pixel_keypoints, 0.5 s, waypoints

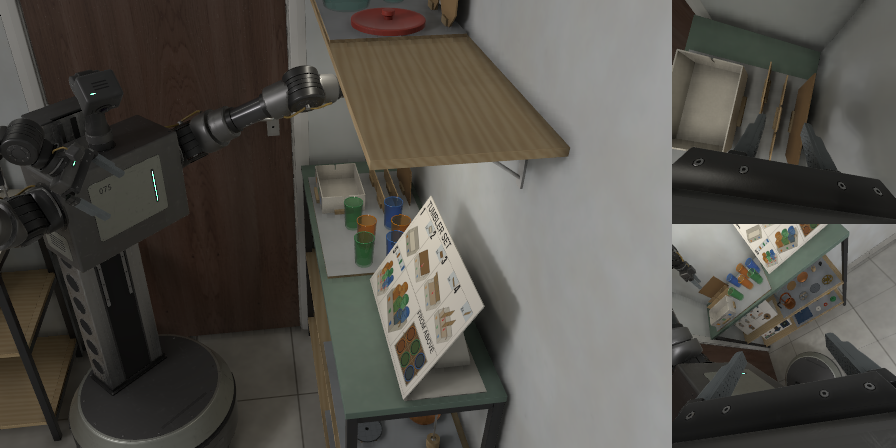R -499 -68 1430, 65 47 60, -6 81 -58, 110. L 178 -247 2033, -2 50 86, 99 -11 9, 50. Base. Camera 1964, 0 -82 -57

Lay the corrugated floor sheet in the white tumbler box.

R228411500283420500268488500 L567362527573395525558398527 B500500500
